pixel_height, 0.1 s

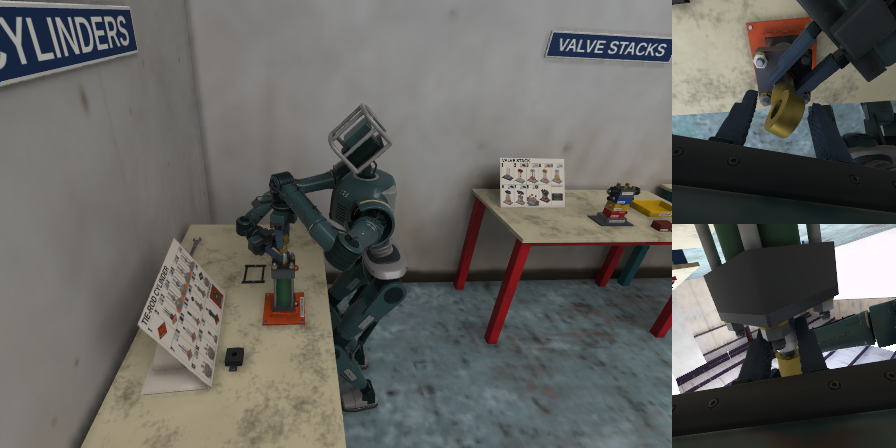R -146 730 1082, 75 16 -64, 65 0 76, 24. L -143 666 1080, 0 100 0, 21 0 98, 54. Base. Camera 967, 2 48 88, 100 -5 0

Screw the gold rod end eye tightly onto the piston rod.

R282255236500500500491 L282239301500444500500 B500500500
